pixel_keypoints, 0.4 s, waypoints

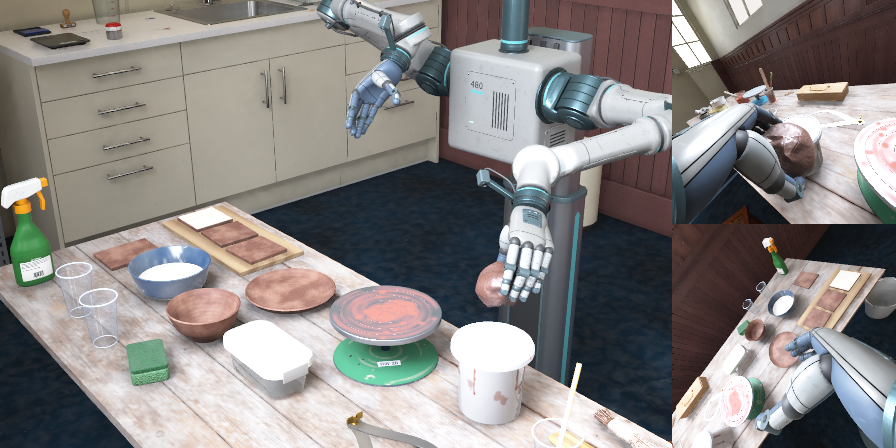R 74 -225 1756, 5 76 -65, -80 42 43, 93, tips 15 -10 122, 21 103 119, 4 105 123, -13 105 119, -28 101 98. L 274 97 1427, -32 93 16, 0 -17 99, 81, tips 14 -5 122, 21 -105 119, 3 -98 124, -12 -98 119, -28 -96 102. Camera 840, -3 -92 -40

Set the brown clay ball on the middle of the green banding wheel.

R531277500558314500513354500 L631482512605570511601587523t502487499i499508502m500501500r500500500l500500500
